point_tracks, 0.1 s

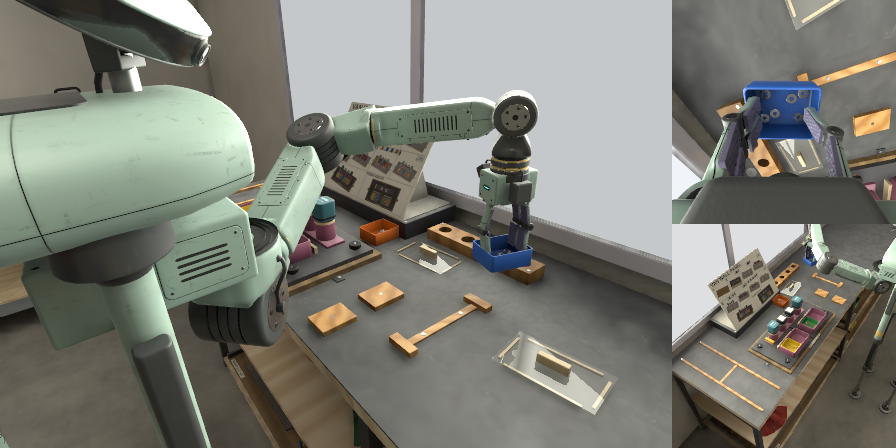R 320 36 776, 8 90 42, -97 17 -18, 59. Base. Camera 514, -7 -91 -42
0: (506.5, 183.1, 0.726)
1: (518.4, 238.0, 0.783)
2: (481.8, 245.4, 0.769)
base: (0.000, 0.000, 0.000)

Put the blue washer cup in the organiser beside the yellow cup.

0: (469.8, 179.7, 0.743)
1: (483.2, 233.8, 0.802)
2: (447.3, 241.1, 0.785)
